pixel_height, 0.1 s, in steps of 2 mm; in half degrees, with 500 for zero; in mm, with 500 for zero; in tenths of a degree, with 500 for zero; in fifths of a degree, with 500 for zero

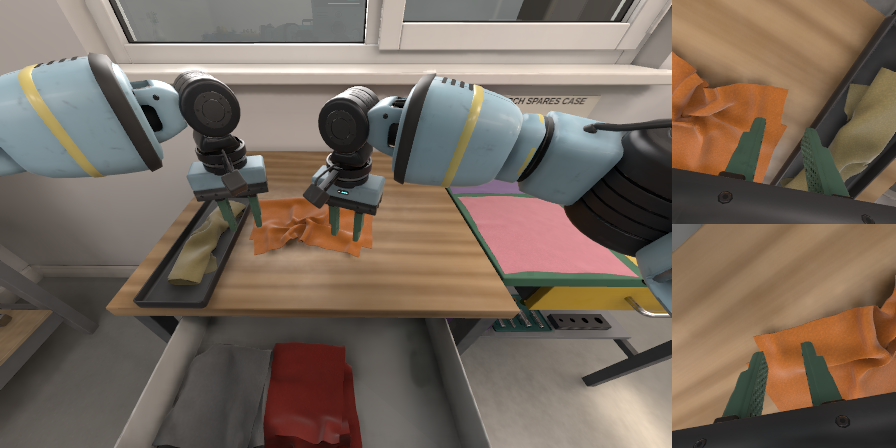R 19 313 327, -1 100 0, -93 -1 36, 33. L -174 296 335, -1 100 0, -96 -1 -27, 36. Base. Head 0 42. Camera 1146, 0 67 74, 100 0 0

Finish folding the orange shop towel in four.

R346233413500502500500 L254229417500496500500
